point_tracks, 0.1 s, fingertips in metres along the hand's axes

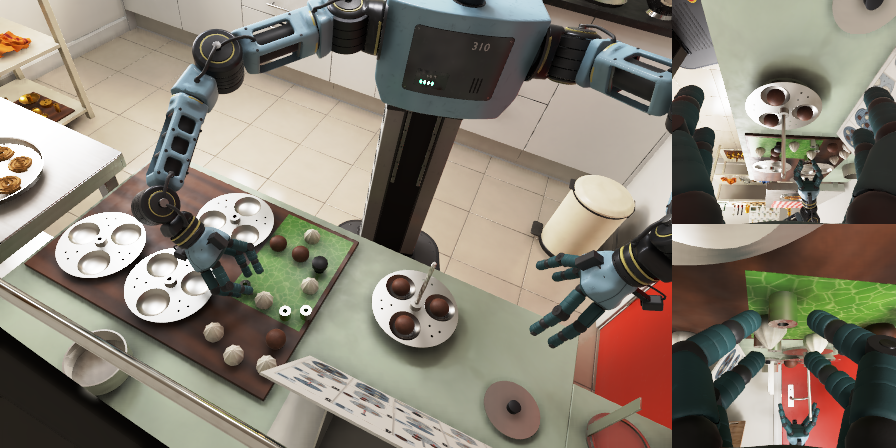R -176 111 846, 62 64 45, 28 -72 64, 32, tips 19 -24 131, 19 24 131, -19 24 131, -19 -24 132. L 350 126 706, -43 47 77, -37 69 -63, 112, tips 19 66 131, 19 -66 131, -19 -66 131, -19 66 131. Base. Camera 776, 9 -65 -76
0: (198.9, 241.1, 0.792)
1: (239.7, 290.2, 0.829)
2: (250.7, 268.8, 0.863)
3 thumb: (0.019, -0.024, 0.131)
4 index: (0.019, 0.024, 0.131)
5 middle: (-0.019, 0.024, 0.131)
6 ring: (-0.019, -0.024, 0.132)
10: (616.8, 271.4, 0.614)
11: (546.1, 333.6, 0.665)
12: (550.4, 269.3, 0.748)
13 thumb: (0.019, 0.066, 0.131)
14 index: (0.019, -0.066, 0.131)
15 middle: (-0.019, -0.066, 0.131)
16 ring: (-0.019, 0.066, 0.131)
base: (0.000, 0.000, 0.000)

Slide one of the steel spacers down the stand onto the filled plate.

0: (202.3, 243.8, 0.796)
1: (244.6, 288.7, 0.839)
2: (251.7, 274.8, 0.861)
3 thumb: (0.019, -0.016, 0.131)
4 index: (0.019, 0.014, 0.131)
5 middle: (-0.019, 0.014, 0.131)
6 ring: (-0.019, -0.018, 0.131)
10: (616.7, 271.0, 0.614)
11: (545.9, 333.3, 0.665)
12: (550.3, 269.1, 0.748)
